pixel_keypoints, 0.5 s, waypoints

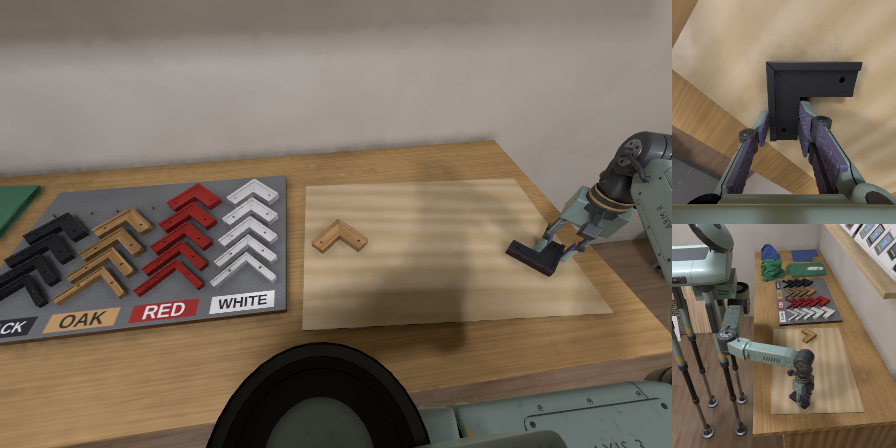R 495 54 601, 0 64 77, -74 -51 43, 35. Base. Head -8 50. Camera 526, 0 -64 -77

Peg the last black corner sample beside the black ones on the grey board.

R772454430740525443715507440 B500500500 E500500
